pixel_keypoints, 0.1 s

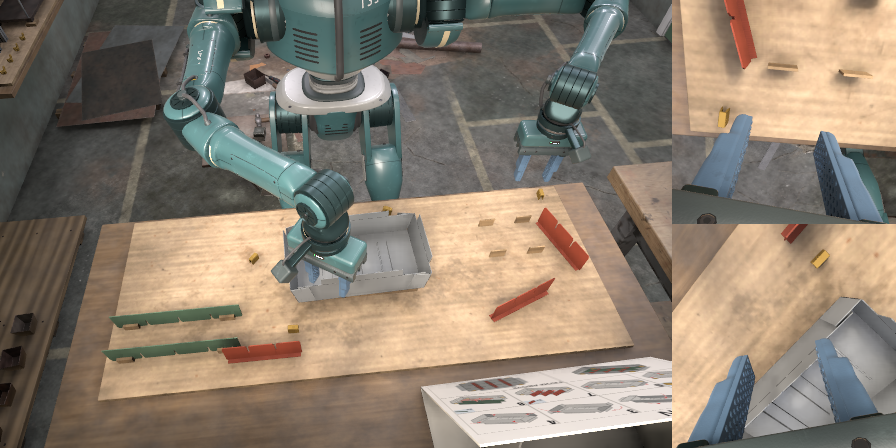R -11 95 770, 2 61 79, -88 -37 31, 46. L 396 -100 943, 1 61 79, -100 -2 3, 46. Base. Camera 833, -2 -61 -80

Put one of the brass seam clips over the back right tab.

R485532487504611484472579492 L726359537690425534722426533 B500500500
